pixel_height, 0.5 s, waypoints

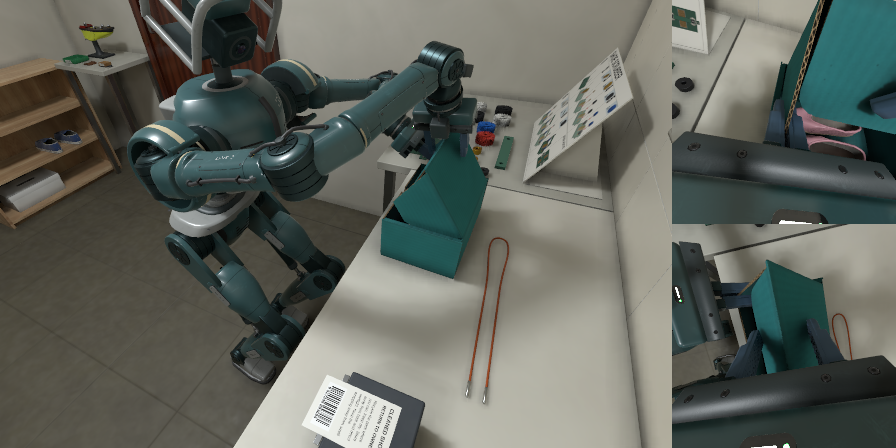R 223 378 686, 27 92 29, 88 -12 -46, 57. L 237 450 754, 76 51 -41, -47 -1 -88, 2. Base. Camera 582, -3 64 76, 100 4 0

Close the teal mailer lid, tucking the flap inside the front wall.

R447149199495499490493 L441160134500500499498 B500500500
